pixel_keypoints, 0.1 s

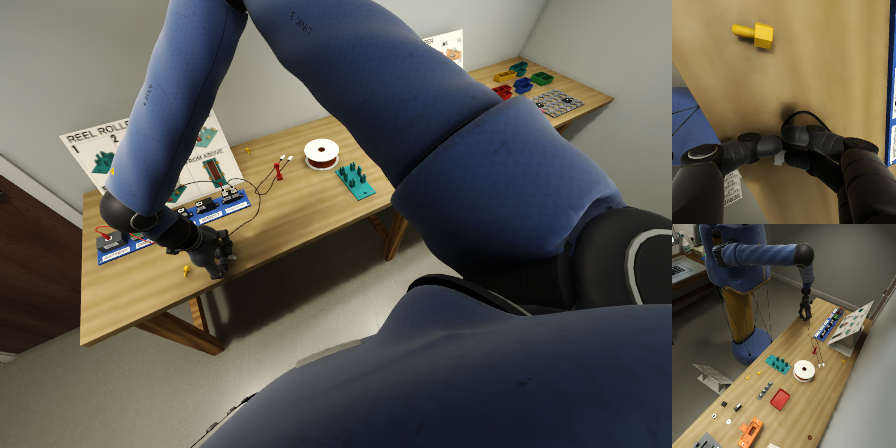R -347 104 786, 3 35 94, -14 -92 35, 0, tips 0 -14 159, 15 6 159, -15 12 161. Base. Camera 1560, 0 -57 -82

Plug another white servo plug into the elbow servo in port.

R369527509389551504389545500t500505498i500499499m500495498 B500500500
